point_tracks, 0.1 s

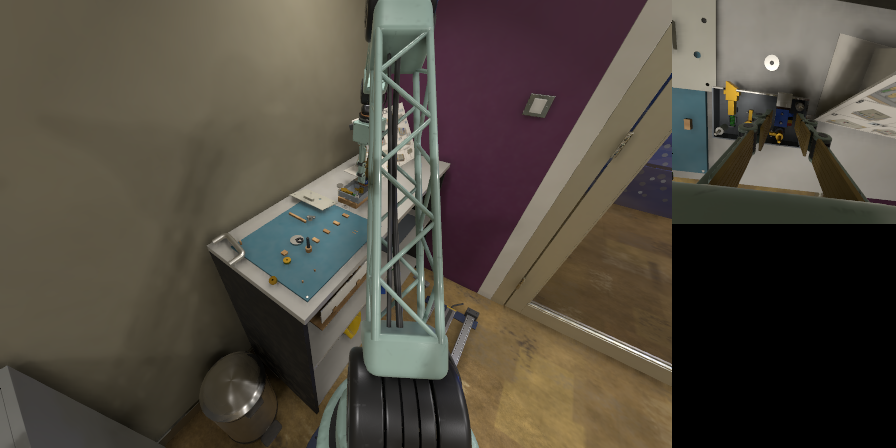R 130 -217 1132, -1 77 64, 61 -50 61, 46. Head -53 39. Camera 618, 0 -77 -63
0: (366.6, 148.4, 1.055)
1: (360.2, 177.1, 1.112)
2: (368.3, 171.4, 1.152)
head: (-0.929, 0.685)

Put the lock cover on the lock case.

0: (363.9, 144.4, 1.042)
1: (357.3, 173.7, 1.096)
2: (365.6, 168.2, 1.138)
head: (-0.928, 0.683)
